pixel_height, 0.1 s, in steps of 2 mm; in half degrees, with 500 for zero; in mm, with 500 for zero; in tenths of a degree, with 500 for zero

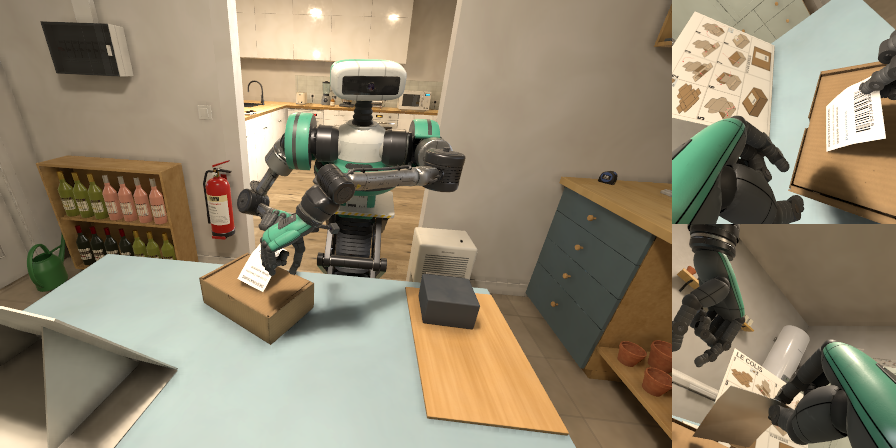R -159 382 680, -45 38 -81, -24 -92 -30, 0, tips 16 40 124, 17 51 125, 6 45 63, -10 43 56, -22 42 51. L -99 373 554, 0 100 0, 99 0 14, 15, tips 15 -25 124, 15 -68 125, 7 -43 74, -10 -40 66, -22 -39 60. Base. Camera 1341, 2 43 90, 100 -4 0

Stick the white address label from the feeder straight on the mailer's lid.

R263242478497500504500t499511496i502487495m500500500r500500500l501499501 L281268484500500500501t500500500i500500500m500500500r500500500l500500500 B500500500
